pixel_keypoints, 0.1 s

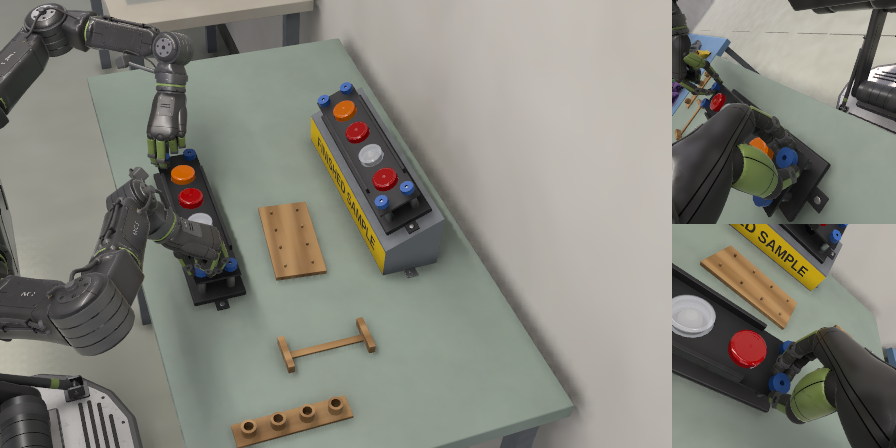R -246 81 1606, -5 72 70, 96 -15 23, 16, tips 15 31 124, 25 61 125, 6 62 126, -10 43 56, -22 42 51. L -357 -140 1828, -3 72 69, 9 -69 72, 16, tips 16 -33 124, 25 -64 125, 6 -64 125, -10 -43 56, -22 -42 51. Base. Camera 1261, 5 -72 -70

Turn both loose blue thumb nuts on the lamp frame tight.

R361493500359563503371566497t503528488i497486495m499484493r500500500l500500500 L322330500331394496325402503t500476490i497515495m500510495r500500500l501501501 B500500500
